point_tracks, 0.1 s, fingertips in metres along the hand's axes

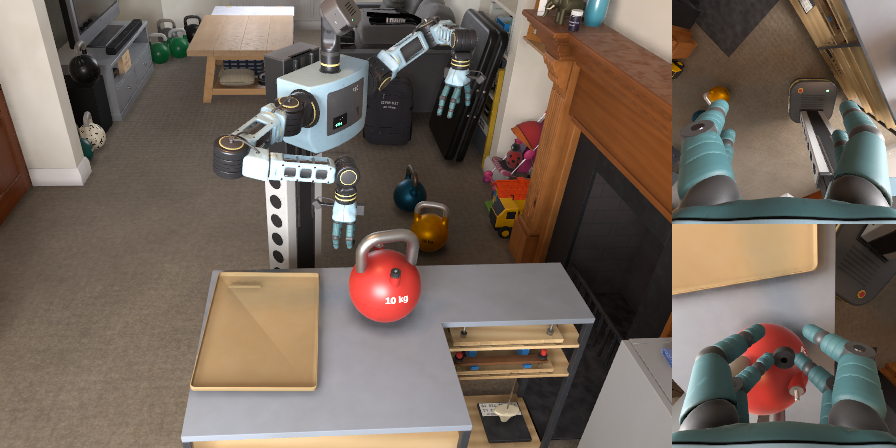R 23 45 1638, -2 83 55, 13 -55 83, 38, tips 19 -27 131, 19 27 131, -19 19 132, -19 -18 132. L 394 -391 1906, -2 83 56, -60 44 -67, 112, tips 19 66 131, 19 -66 131, -19 -66 131, -19 66 131. Base. Camera 1158, 2 -83 -56
0: (344.3, 202.9, 1.571)
1: (341.8, 244.4, 1.614)
2: (344.2, 233.0, 1.661)
3 thumb: (0.019, -0.027, 0.131)
4 index: (0.019, 0.027, 0.131)
5 middle: (-0.019, 0.019, 0.132)
6 ring: (-0.019, -0.018, 0.132)
10: (458.1, 70.5, 1.838)
11: (443.9, 111.8, 1.861)
12: (461.9, 99.9, 1.950)
13 thumb: (0.019, 0.066, 0.131)
14 index: (0.019, -0.066, 0.131)
15 middle: (-0.019, -0.066, 0.131)
16 ring: (-0.019, 0.066, 0.131)
base: (0.000, 0.000, 0.000)

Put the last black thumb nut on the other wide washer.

0: (366.4, 188.8, 1.560)
1: (360.3, 230.2, 1.606)
2: (368.7, 220.1, 1.649)
5 middle: (-0.019, 0.004, 0.127)
6 ring: (-0.019, -0.004, 0.127)
10: (458.2, 70.6, 1.838)
11: (443.9, 111.8, 1.861)
12: (461.9, 99.9, 1.950)
